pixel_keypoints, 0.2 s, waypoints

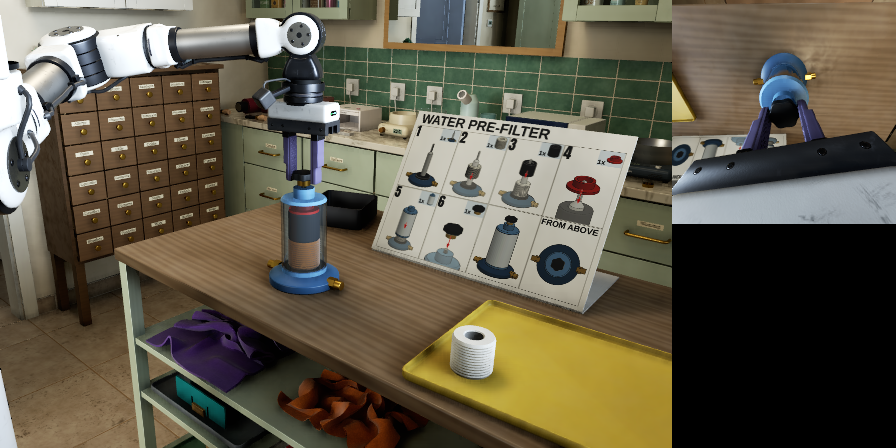R -54 -83 994, -1 95 32, -87 -17 46, 37. Camera 1314, 1 -95 -32

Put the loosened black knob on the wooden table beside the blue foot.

R467318501472426514461426488
